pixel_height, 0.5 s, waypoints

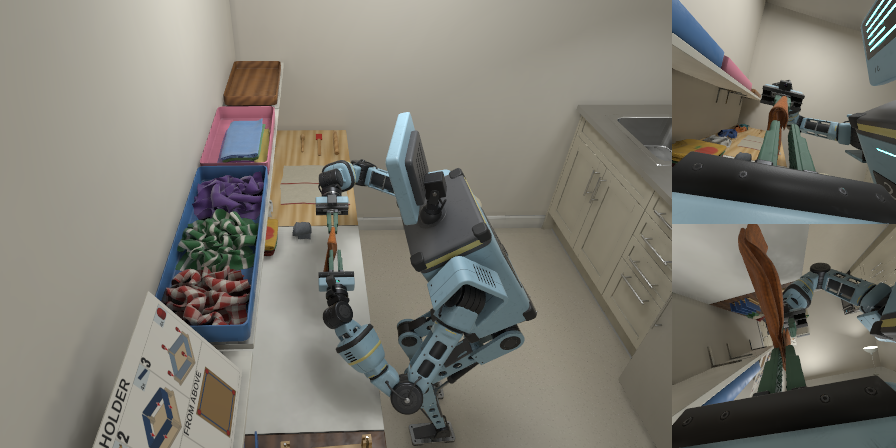R 6 1030 1270, 4 33 -94, 100 -1 4, 7. L 15 1062 1185, -4 -34 94, 100 -1 4, 14. Base. Camera 1348, 1 62 78, 100 -2 0

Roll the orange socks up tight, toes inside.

R332229318500500500501 L334253286 B500500500
